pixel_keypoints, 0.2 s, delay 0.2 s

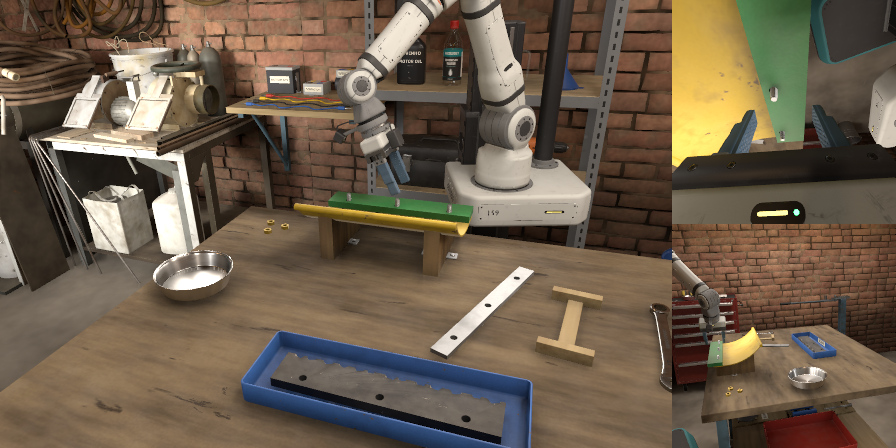R 138 -90 1126, 43 87 24, 38 -41 83, 66. Base. Camera 529, -4 -90 -43

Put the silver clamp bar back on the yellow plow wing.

R555339441567430453582414433 B500500500
